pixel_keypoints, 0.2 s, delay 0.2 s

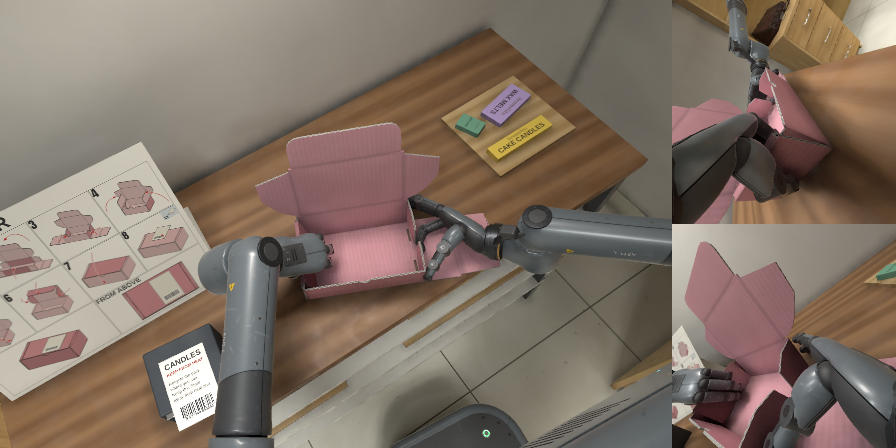R 137 31 903, -90 41 17, -25 -78 58, 96, tips 12 -30 113, 33 140 100, 6 143 111, -12 38 104. L -46 69 914, 5 7 100, -97 25 3, 17, tips 16 -21 124, 24 -56 123, 6 -54 123, -14 -47 63. Base. Camera 858, -7 -47 -88

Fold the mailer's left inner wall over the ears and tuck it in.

R628488508578565508558491507t501501501i500500500m500500500r500503504 L467554500469555500481551500t501482496i500499500m500499500r500501498 B500500500
